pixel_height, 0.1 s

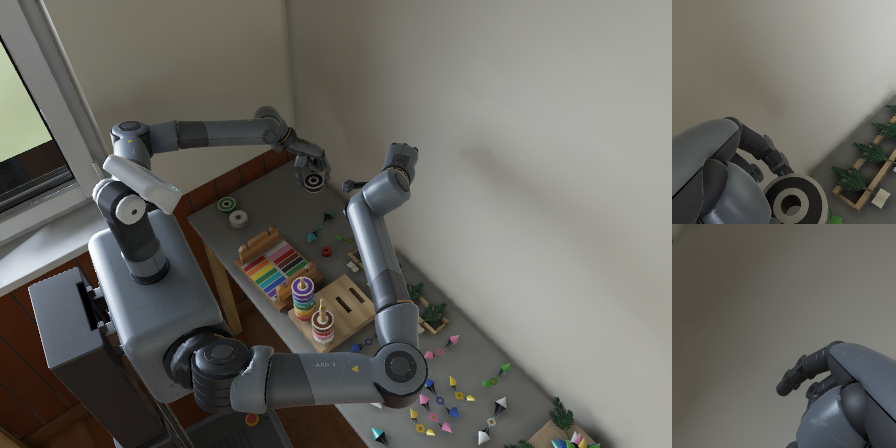R 136 962 919, 15 90 42, 27 -44 86, 48, tips 17 2 124, 27 90 125, 6 44 75, -13 40 66. L -70 1223 1136, 10 94 -34, -96 0 -28, 35, tips 15 -9 124, 26 -76 125, 6 -45 64, -13 -42 57. Camera 1479, 0 78 62, 100 1 0

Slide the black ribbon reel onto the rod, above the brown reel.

R397170518500500500499t500500500i500501500m500500500r500500500 L315182287499519500485t505479498i498520495m500500499r500499499
